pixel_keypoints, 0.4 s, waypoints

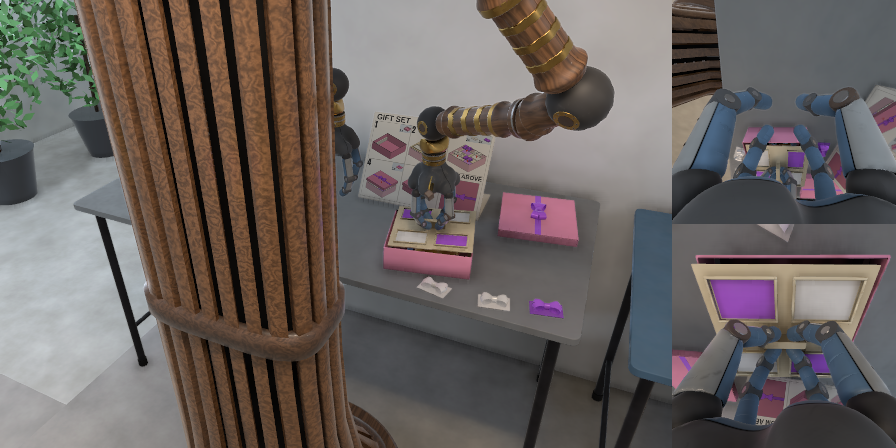R 264 -7 1461, 9 84 54, -51 -42 75, 19, tips 0 -20 177, 19 0 177, 0 19 177, -19 0 177. L 1 -108 1503, 3 86 52, -51 -43 75, 54, tips 0 37 179, 37 0 179, 0 -37 179, -36 0 179. Base. Camera 858, -3 -86 -52

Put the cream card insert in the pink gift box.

R593445501596506506589500498t500506497i490502495m502491495r511497494 L498381500492432502507449498t500500500i501500500m500499501r500500500 B500500500
